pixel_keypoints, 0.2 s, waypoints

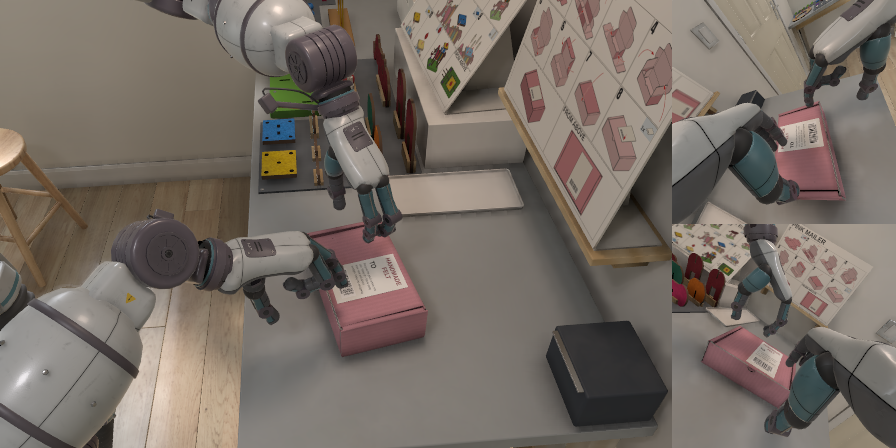R -45 105 878, 32 62 72, 89 -45 -1, 62, tips 22 2 154, 22 114 155, 9 54 93. L 32 -14 977, 1 71 70, -60 -56 57, 66, tips 21 -15 153, 30 -101 155, 5 -101 154. Base. Camera 775, -2 -74 -67

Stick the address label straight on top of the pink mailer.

R440559433445654440502611441t500495500i500506500m500501500 L499359520481429517520469517t501504500i500496500m501498500 B500500500
